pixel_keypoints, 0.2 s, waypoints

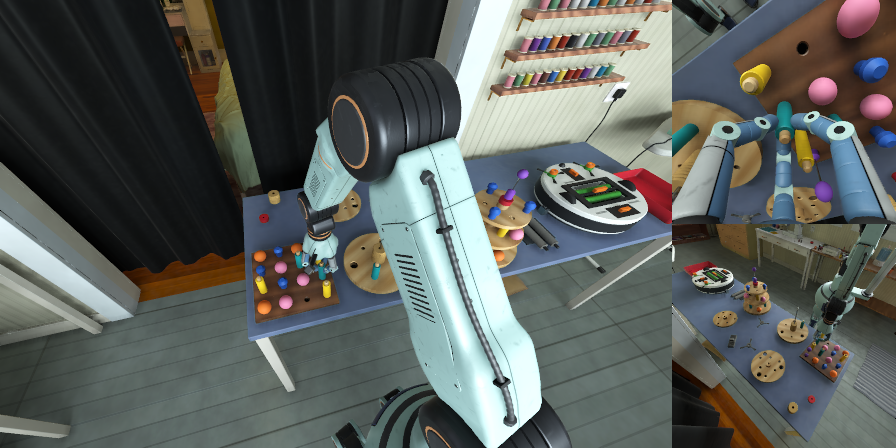R -41 122 788, 0 67 74, -71 -52 47, 17, tips 0 -16 146, 15 9 146, -14 8 147. Base. Camera 745, 0 -67 -74

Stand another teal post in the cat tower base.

R483517482488559488483552480t500508496i489494494m511494494
